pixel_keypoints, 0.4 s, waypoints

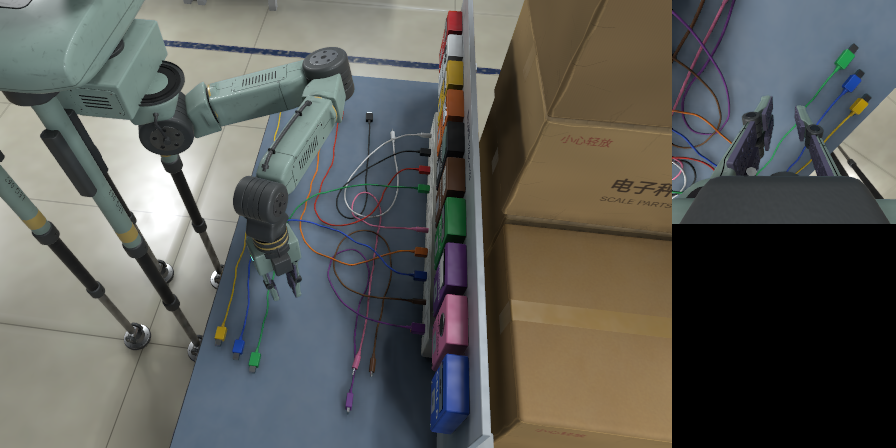R -104 128 977, 7 68 73, -89 37 -26, 28. Base. Camera 975, 0 -57 -82

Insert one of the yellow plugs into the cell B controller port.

R381562493403618486379620497
